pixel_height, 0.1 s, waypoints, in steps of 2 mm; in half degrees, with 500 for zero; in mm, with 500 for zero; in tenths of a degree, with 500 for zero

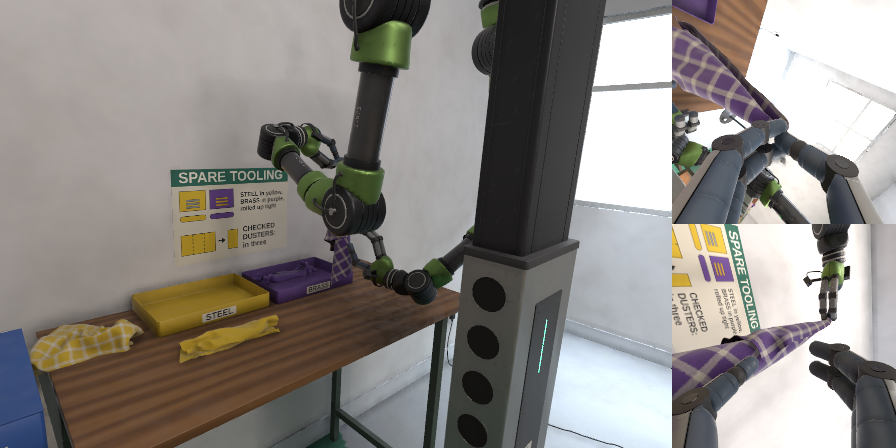R 76 288 1148, -58 -64 50, 49 -77 -41, 52, tips 0 -35 145, 12 34 146, -12 33 146. L 7 58 1200, 71 46 53, 14 -83 54, 0, tips 0 -1 141, 12 -6 147, -12 0 145. Base. Camera 1344, 1 21 98, 100 -4 0

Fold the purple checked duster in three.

R355239528500500500501t500500500i500500500m500500500 L336159643t500482489i500520489m500515491 B500500500
